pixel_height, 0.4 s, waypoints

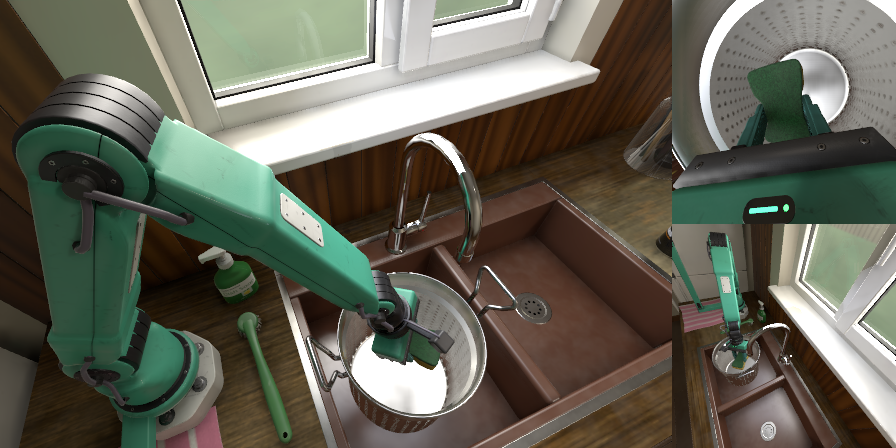R 103 605 224, 34 94 5, -34 17 -92, 47. Camera 787, -5 76 65, 100 6 0

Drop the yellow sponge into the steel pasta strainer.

R409341181500500500538
